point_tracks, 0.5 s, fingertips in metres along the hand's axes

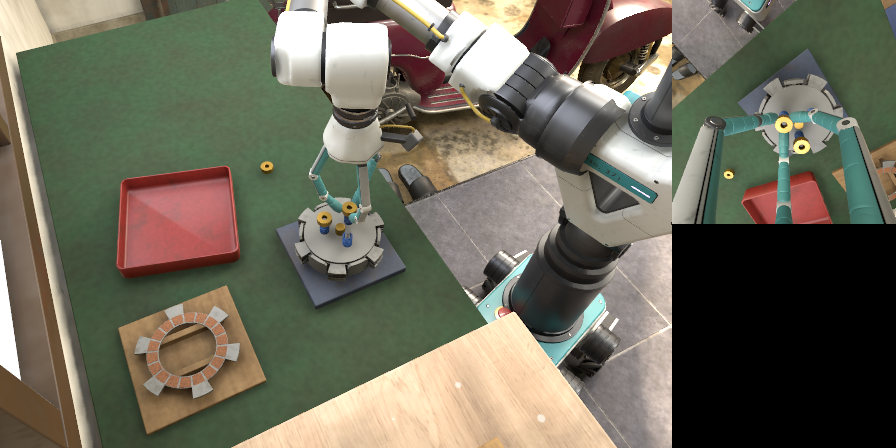R 22 -26 869, -2 59 81, -64 61 -46, 18, tips 0 -16 199, 14 7 199, -13 8 199. Camera 787, 2 -59 -81
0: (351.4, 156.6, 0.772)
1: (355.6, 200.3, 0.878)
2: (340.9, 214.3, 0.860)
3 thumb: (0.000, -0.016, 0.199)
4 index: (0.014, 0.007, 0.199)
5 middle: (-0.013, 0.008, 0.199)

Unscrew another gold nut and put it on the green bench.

0: (351.3, 150.9, 0.763)
1: (361.9, 202.0, 0.862)
2: (335.1, 203.7, 0.859)
3 thumb: (0.000, -0.020, 0.199)
4 index: (0.017, 0.010, 0.199)
5 middle: (-0.017, 0.010, 0.199)
